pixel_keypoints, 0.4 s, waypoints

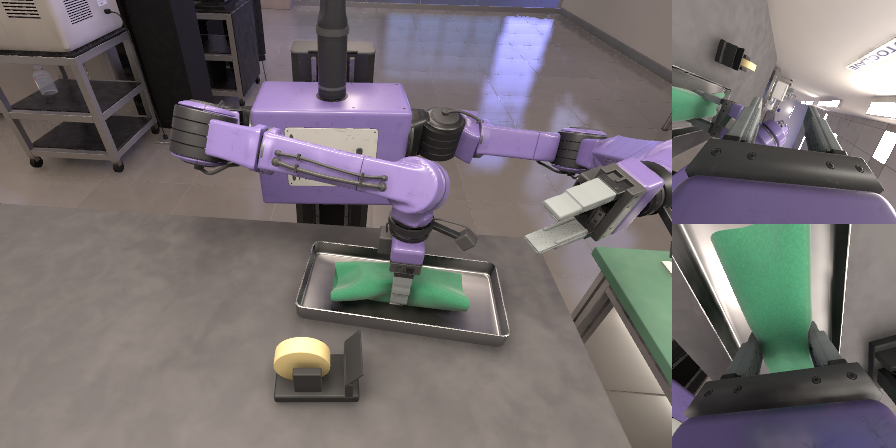R 115 103 682, -1 76 65, -16 64 -75, 61. L 261 3 467, -93 34 -14, -10 -59 -80, 60. Base. Camera 566, 1 -76 -65

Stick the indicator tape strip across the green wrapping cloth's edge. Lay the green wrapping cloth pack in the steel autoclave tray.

R569520531562570521561615534 L789454500722470500699528500 B500500500
